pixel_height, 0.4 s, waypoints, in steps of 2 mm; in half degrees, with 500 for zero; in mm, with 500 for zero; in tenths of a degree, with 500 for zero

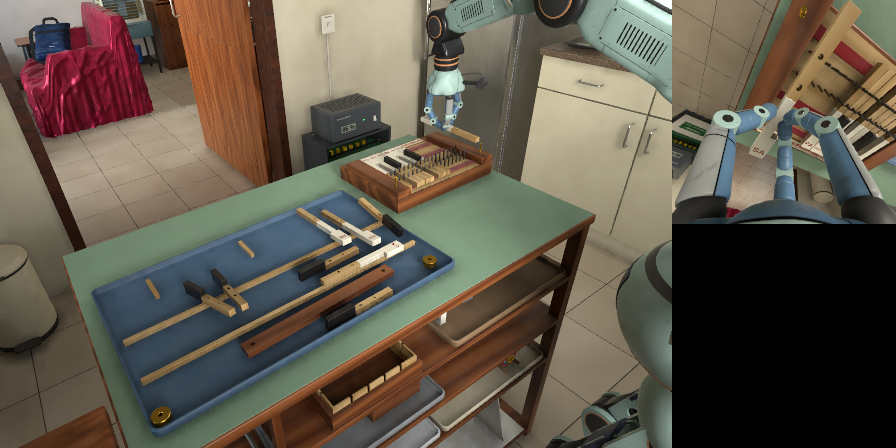R 259 481 1191, 5 100 4, -82 6 -57, 6, tips 0 -18 147, 4 5 146, -7 5 144. Base. Camera 1415, -3 55 84, 100 5 0

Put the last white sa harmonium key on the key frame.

R442132455498498499494t500517492i490487492m512492492 B500500500
